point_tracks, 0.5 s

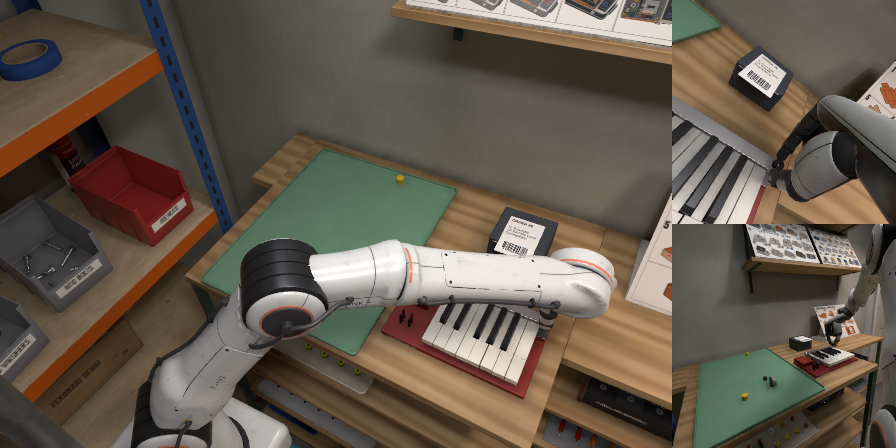R 413 174 977, 9 71 70, 53 -63 57, 6, tips 23 47 177, 22 85 179, 9 63 99, -14 58 88, -31 58 79. Base. Camera 1801, -9 -69 -71
0: (563.8, 273.8, 0.893)
1: (547.5, 318.5, 0.970)
2: (551.5, 308.7, 0.985)
3: (0.023, 0.047, 0.177)
4: (0.022, 0.085, 0.179)
5: (0.009, 0.063, 0.099)
6: (-0.014, 0.058, 0.088)
7: (-0.031, 0.058, 0.079)
base: (0.000, 0.000, 0.000)

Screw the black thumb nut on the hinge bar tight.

0: (563.8, 273.8, 0.893)
1: (547.9, 317.4, 0.971)
2: (551.0, 309.7, 0.983)
3: (0.006, 0.054, 0.176)
4: (0.037, 0.077, 0.178)
7: (-0.030, 0.058, 0.079)
